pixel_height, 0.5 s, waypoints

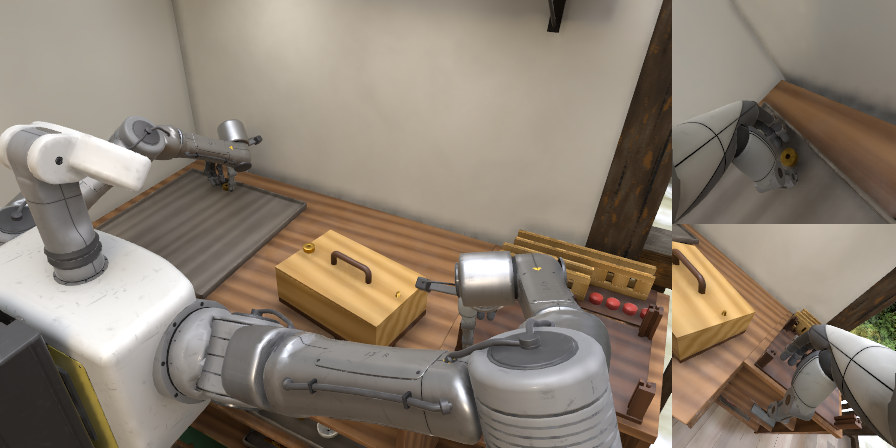R 229 690 667, 0 100 0, 41 0 91, 70, tips 12 8 134, 25 94 136, 6 94 135, -11 94 131. L -363 838 1444, 0 100 0, 69 0 -72, 44, tips 14 -21 134, 25 -81 135, 6 -81 135, -11 -81 131. Base. Camera 866, -1 57 82, 100 2 0

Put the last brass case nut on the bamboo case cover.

R470326176500500500501t500499500m500500500r500500500 L225184023500500500492t501495500i500504500m500505500r500505500 B500500500
